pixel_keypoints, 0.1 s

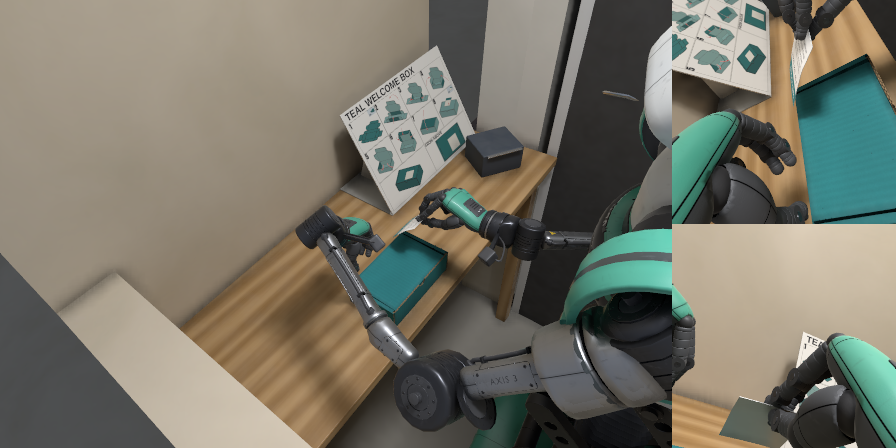R 190 -15 1041, -60 22 77, -45 -89 -10, 0, tips 14 39 124, 23 48 125, 6 52 125, -10 43 56, -22 42 51. L 52 75 1034, 13 70 70, -43 68 -60, 33, tips 15 -23 124, 24 -70 125, 7 -71 125, -10 -40 66, -21 -40 60. Base. Camera 910, -13 -70 -70

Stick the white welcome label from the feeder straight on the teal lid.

R623489487580515487575498486t503514495i499498499m500496498r500500500l501499500 L517491500517566498529535502t500500500i500499500m500500500l500500500
